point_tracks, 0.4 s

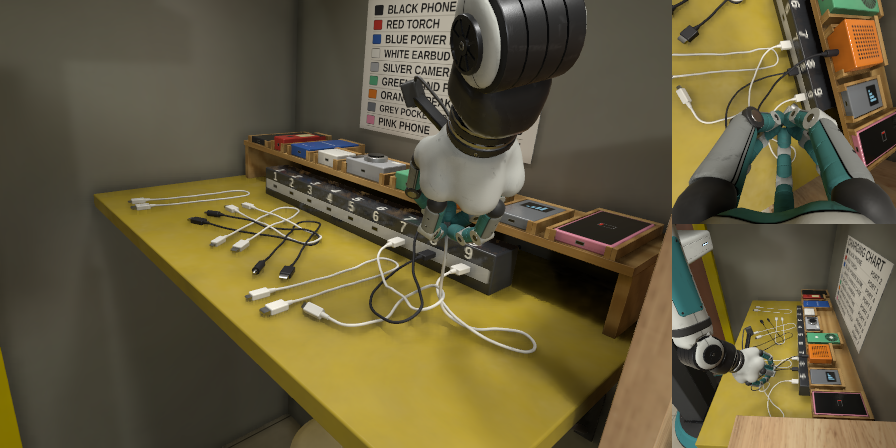R 130 -4 538, 2 51 86, 91 35 -23, 8, tips 0 -12 146, 10 -3 145, 6 10 146, -7 10 146, -12 -4 146. Base. Camera 300, 5 -94 -34
0: (471.0, 153.5, 0.435)
1: (435.6, 215.7, 0.541)
2: (459.0, 224.2, 0.534)
3: (0.000, -0.012, 0.146)
4: (0.010, -0.003, 0.145)
5: (0.006, 0.010, 0.146)
6: (-0.007, 0.010, 0.146)
7: (-0.012, -0.004, 0.146)
base: (0.000, 0.000, 0.000)

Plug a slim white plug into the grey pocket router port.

0: (462.7, 150.8, 0.455)
1: (453.9, 213.8, 0.558)
2: (468.9, 220.9, 0.548)
3: (0.000, -0.010, 0.145)
4: (0.007, -0.002, 0.144)
5: (0.004, 0.007, 0.144)
6: (-0.006, 0.007, 0.144)
7: (-0.009, -0.003, 0.145)
